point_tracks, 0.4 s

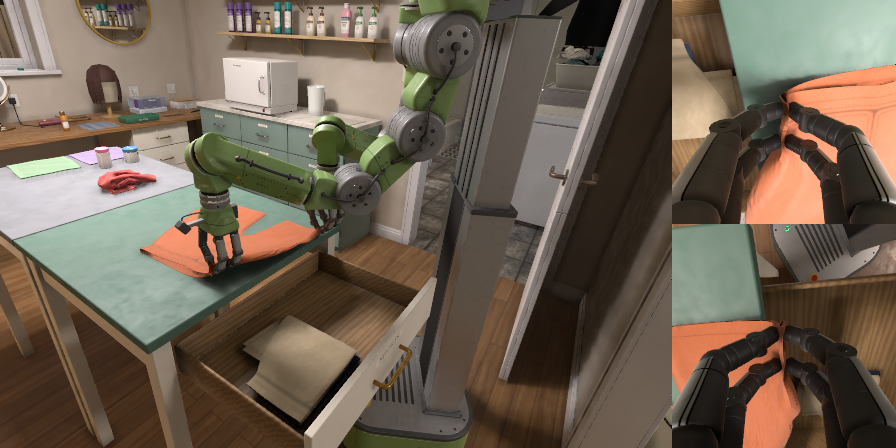R -29 5 1018, -5 89 45, 79 32 -53, 0, tips 18 -10 146, 18 6 147, -18 7 147, -18 -9 147. L -260 90 834, -5 89 45, -75 -33 57, 0, tips 19 8 146, 18 -6 147, -18 -8 146, -18 7 147. Base. Camera 653, 5 -89 -45
0: (326.2, 184.2, 0.964)
1: (321.7, 223.5, 1.023)
2: (327.3, 225.9, 1.012)
3: (0.018, -0.010, 0.146)
4: (0.018, 0.006, 0.147)
5: (-0.018, 0.007, 0.147)
6: (-0.018, -0.009, 0.147)
10: (215.9, 215.3, 0.780)
11: (218.5, 261.0, 0.840)
12: (223.5, 264.4, 0.829)
13: (0.019, 0.008, 0.146)
14: (0.018, -0.006, 0.147)
15: (-0.018, -0.008, 0.146)
16: (-0.018, 0.007, 0.147)
base: (0.000, 0.000, 0.000)

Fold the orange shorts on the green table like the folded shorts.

0: (336.6, 186.9, 0.949)
1: (331.5, 226.8, 1.008)
2: (337.2, 229.2, 0.997)
3: (0.018, 0.021, 0.126)
4: (0.018, -0.037, 0.112)
5: (-0.018, -0.036, 0.113)
6: (-0.018, 0.036, 0.113)
10: (226.0, 218.7, 0.768)
11: (228.0, 264.7, 0.829)
12: (233.2, 268.3, 0.817)
13: (0.019, -0.023, 0.126)
14: (0.018, 0.037, 0.112)
15: (-0.018, 0.033, 0.115)
16: (-0.018, -0.035, 0.114)
